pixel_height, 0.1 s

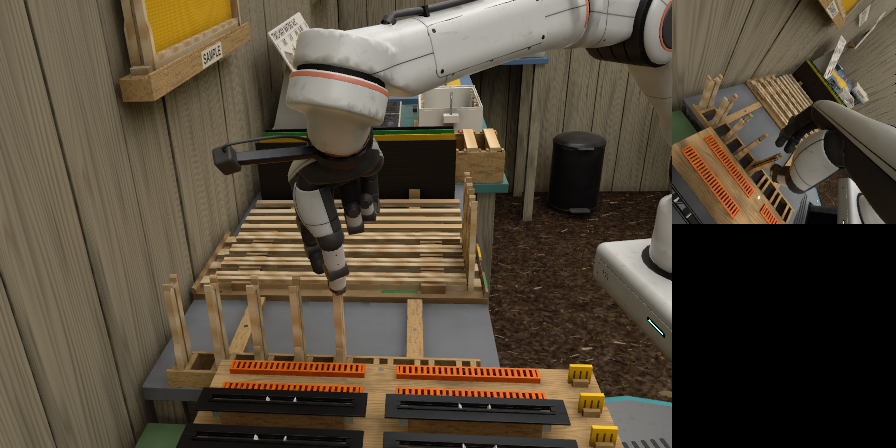R -25 369 667, 10 99 2, -21 0 98, 33, tips 22 39 176, 34 94 178, 9 94 178, -14 57 94, -31 56 85. Base. Camera 537, -2 42 91, 100 5 0

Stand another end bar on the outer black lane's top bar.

R330268167500500500501t499501500i500499500m500500500r500500500l500500500
